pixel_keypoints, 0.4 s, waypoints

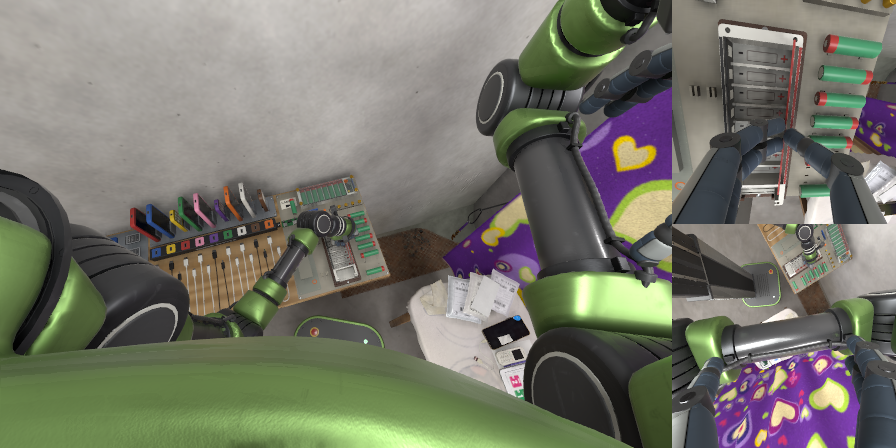R 244 -49 232, 0 41 91, 17 -90 40, 126, tips 0 -75 146, 12 74 147, -12 74 147. L 29 55 971, 9 34 93, 96 -29 1, 0, tips 0 8 144, 12 -7 146, -12 -7 146. Base. Head 10 66. Camera 1814, 0 -41 -91

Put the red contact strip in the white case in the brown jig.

R928165500 L506502508511520506507522506t500495497i500504498m500504498 B500500500 E500500
